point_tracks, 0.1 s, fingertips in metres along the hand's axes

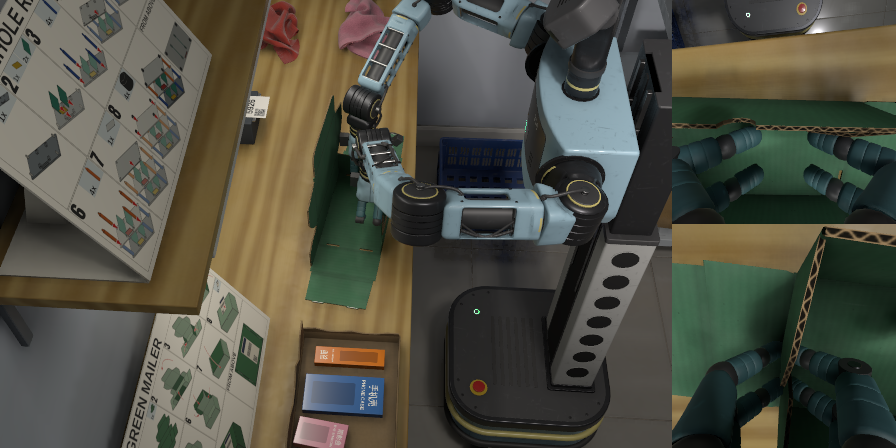R 66 -126 1910, 3 62 78, -9 78 -62, 0, tips 19 -7 130, 19 6 125, -19 8 125, -19 -6 124. L 83 -23 1803, 3 63 78, -19 77 -61, 34, tips 19 25 110, 19 -25 110, -19 -25 109, -19 25 109. Base. Camera 2235, -3 -62 -78
0: (361.9, 135.1, 1.816)
1: (362.6, 167.5, 1.916)
2: (362.1, 173.7, 1.904)
3 thumb: (0.019, -0.007, 0.130)
4 index: (0.019, 0.006, 0.125)
5 middle: (-0.019, 0.008, 0.125)
6 ring: (-0.019, -0.006, 0.124)
10: (372.3, 177.0, 1.709)
11: (369.7, 221.8, 1.786)
12: (373.6, 203.6, 1.819)
13 thumb: (0.019, 0.025, 0.110)
14 index: (0.019, -0.025, 0.110)
15 middle: (-0.019, -0.025, 0.109)
16 ring: (-0.019, 0.025, 0.109)
base: (0.000, 0.000, 0.000)

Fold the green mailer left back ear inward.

0: (362.5, 138.6, 1.826)
1: (363.0, 170.8, 1.926)
2: (362.5, 176.9, 1.913)
3 thumb: (0.019, 0.009, 0.122)
4 index: (0.019, -0.011, 0.115)
5 middle: (-0.019, -0.006, 0.118)
6 ring: (-0.019, 0.006, 0.118)
10: (368.3, 174.3, 1.696)
11: (366.4, 219.3, 1.774)
12: (370.4, 201.0, 1.806)
13 thumb: (0.019, 0.029, 0.109)
15 middle: (-0.019, -0.025, 0.110)
16 ring: (-0.019, 0.025, 0.110)
